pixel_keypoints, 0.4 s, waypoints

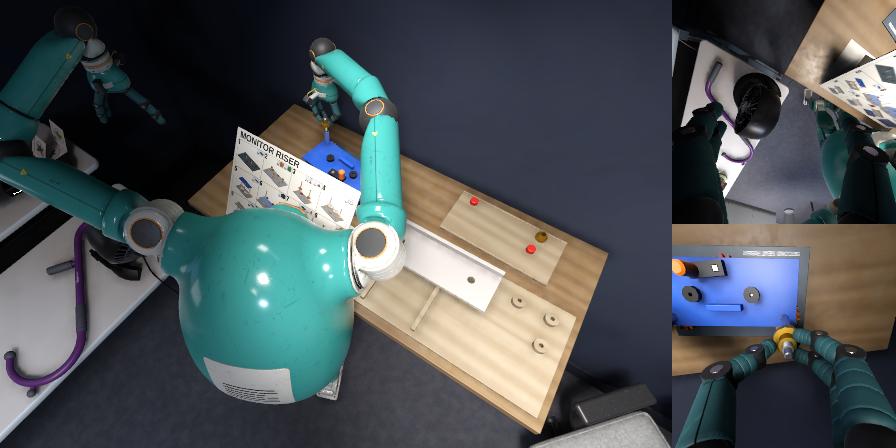R -31 -342 1245, 2 54 84, -76 -54 37, 16, tips 0 -17 145, 12 18 147, -12 15 145. L -515 -270 971, 3 54 84, 99 10 -11, 126, tips 0 75 145, 12 -74 147, -12 -74 147. Base. Camera 1876, -3 -54 -84

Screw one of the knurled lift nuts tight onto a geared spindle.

R488294499497341503482340495t500495501i500504501m500505502 L271278500 B500500500
